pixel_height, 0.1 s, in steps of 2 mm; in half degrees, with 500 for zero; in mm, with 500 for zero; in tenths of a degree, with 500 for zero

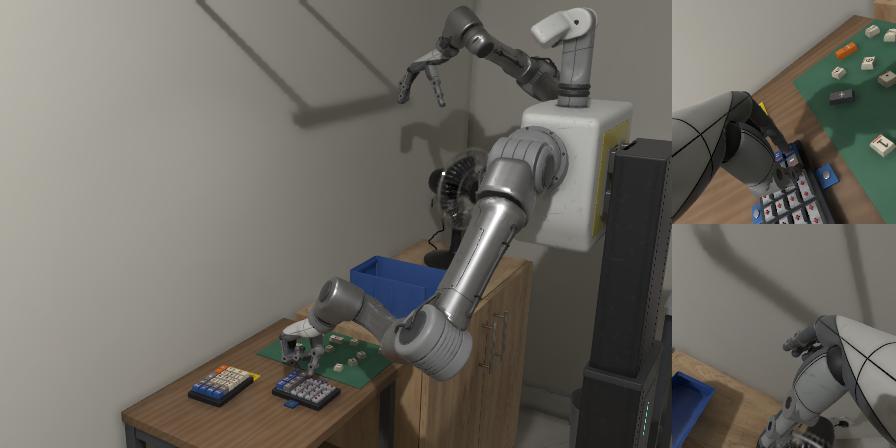R 236 265 1992, 0 100 0, -80 0 60, 104, tips 9 -10 133, 25 112 135, 7 113 135, -11 113 131. L -70 804 1466, 0 100 0, 84 0 -54, 11, tips 15 -30 134, 17 -67 135, 7 -48 74, -11 -45 66. Base. Camera 1647, 0 30 95, 100 -1 0

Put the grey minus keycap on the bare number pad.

R420100691t500500500i500500500m500500500r500500500 L302365425500500499503t500500501i499495501m500500500r500500500 B500500500
